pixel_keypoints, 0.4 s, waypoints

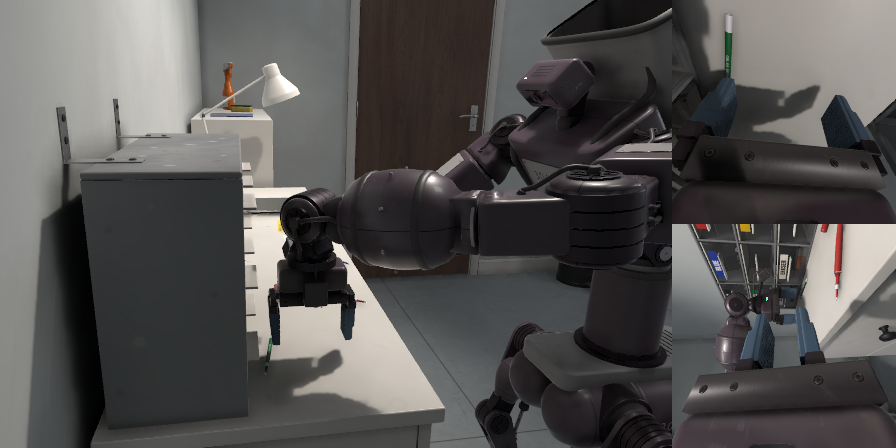R 138 29 965, -89 19 -41, -5 86 51, 27. L -36 156 748, -2 96 27, 98 -3 18, 94. Camera 392, 2 -96 -27

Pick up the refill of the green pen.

R621503500 L459559497
